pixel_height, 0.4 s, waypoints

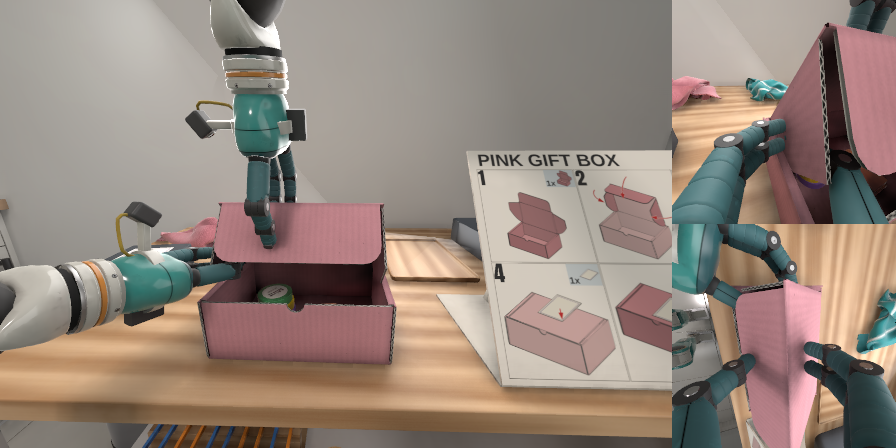R -79 74 305, -1 97 26, 2 -26 97, 53, tips 0 -40 146, 12 30 147, -12 30 146. L -157 146 330, 39 20 90, 92 -3 -39, 0, tips 0 9 145, 12 -5 145, -12 -5 145. Base. Head 0 15. Camera 250, 0 26 97, 100 0 0

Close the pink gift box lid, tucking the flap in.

R276218175501500500481t500509499i500496499m500497499 L232261102499501501500t500467476i500522489m500517492 B500500500
